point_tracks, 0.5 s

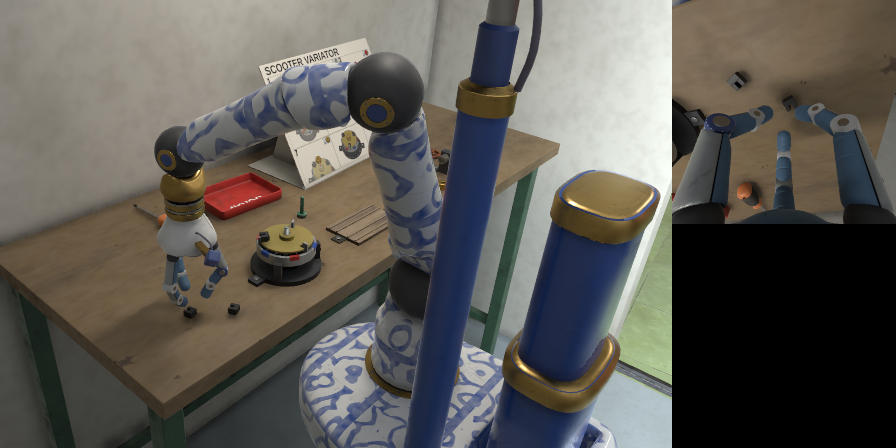R -241 111 1023, -6 86 51, -99 0 -12, 30, tips 0 -23 147, 20 12 147, -20 11 147. Base. Camera 667, 6 -86 -50
0: (185.4, 227.6, 0.962)
1: (205.3, 289.2, 1.026)
2: (174.5, 289.7, 1.020)
3: (0.000, -0.023, 0.147)
4: (0.020, 0.012, 0.147)
5: (-0.020, 0.011, 0.147)
base: (0.000, 0.000, 0.000)

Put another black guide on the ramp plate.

0: (181.8, 234.6, 0.953)
1: (196.7, 289.5, 1.032)
2: (175.7, 304.4, 0.994)
